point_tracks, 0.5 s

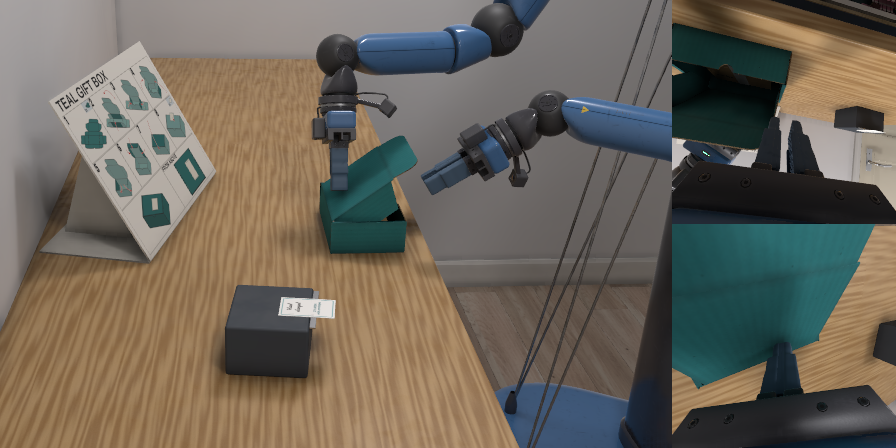R 5 -70 1601, 1 100 1, 13 1 -99, 0. L 160 -70 1529, -86 50 10, 14 43 -89, 14. Base. Camera 1492, 4 -91 -41
0: (337.3, 114.2, 1.599)
1: (337.3, 183.2, 1.611)
2: (338.8, 182.8, 1.591)
10: (494.3, 144.4, 1.516)
11: (433.6, 185.0, 1.514)
12: (428.8, 177.2, 1.544)
base: (0.000, 0.000, 0.000)

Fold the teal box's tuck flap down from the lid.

0: (337.2, 114.4, 1.600)
1: (337.3, 183.4, 1.611)
2: (338.7, 183.0, 1.591)
10: (483.3, 101.2, 1.558)
11: (430.8, 149.6, 1.573)
12: (428.3, 145.6, 1.591)
